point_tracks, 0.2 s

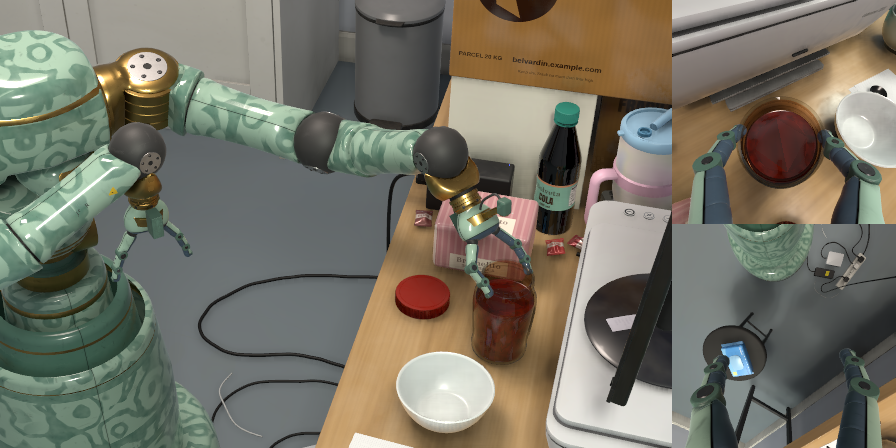R -235 49 1431, 0 79 61, 87 -31 39, 83, tips 0 -50 96, 0 49 97. L 208 67 1369, 46 89 -1, -77 39 -50, 57, tips 0 32 97, 0 -35 99. Camera 1762, 0 -79 -61
0: (141.3, 185.6, 1.358)
1: (113.1, 274.7, 1.411)
2: (188.3, 248.9, 1.452)
3: (0.000, -0.050, 0.096)
4: (0.000, 0.049, 0.097)
10: (459.6, 190.4, 1.371)
11: (482.9, 290.7, 1.350)
12: (526.4, 264.6, 1.389)
13: (0.000, 0.032, 0.097)
14: (0.000, -0.035, 0.099)

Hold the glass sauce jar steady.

0: (142.1, 185.7, 1.359)
1: (115.4, 276.0, 1.411)
2: (190.2, 249.3, 1.452)
10: (459.5, 188.7, 1.370)
11: (487.0, 286.5, 1.353)
12: (522.2, 265.5, 1.384)
13: (0.000, -0.005, 0.083)
14: (0.000, 0.020, 0.065)
